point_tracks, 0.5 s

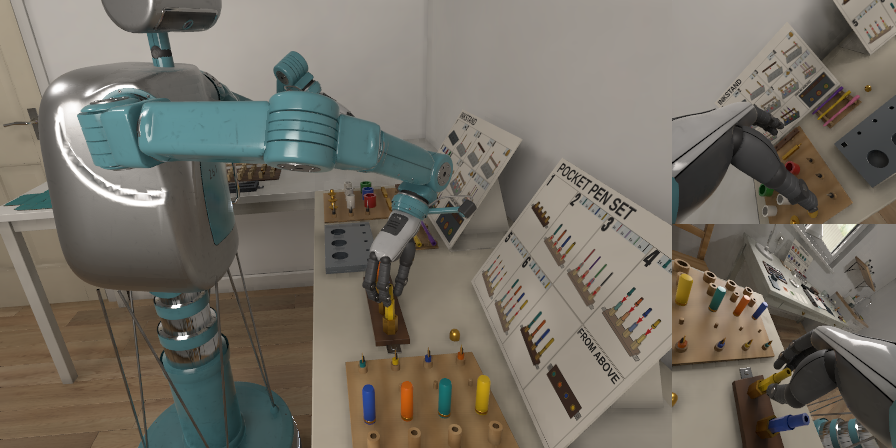R 93 118 741, 0 94 35, -73 24 -64, 22, tips 15 28 124, 24 66 126, 6 66 125. L 4 -214 1159, 7 91 40, -100 7 0, 96, tips 15 12 123, 21 -106 124, 4 -106 125. Base. Camera 492, -7 -91 -40
0: (392.6, 226.7, 0.699)
1: (397.4, 287.9, 0.754)
2: (381.4, 296.5, 0.727)
3: (0.015, 0.028, 0.124)
4: (0.024, 0.066, 0.126)
5: (0.006, 0.066, 0.125)
10: (333.3, 96.8, 1.110)
11: (314.8, 144.6, 1.158)
12: (357.9, 141.4, 1.159)
13: (0.015, 0.012, 0.123)
14: (0.021, -0.106, 0.124)
15: (0.004, -0.106, 0.125)
base: (0.000, 0.000, 0.000)

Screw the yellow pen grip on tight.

0: (386.1, 228.5, 0.704)
1: (384.2, 288.5, 0.763)
2: (393.0, 299.8, 0.723)
10: (333.3, 96.8, 1.110)
11: (314.7, 144.6, 1.158)
12: (357.9, 141.4, 1.159)
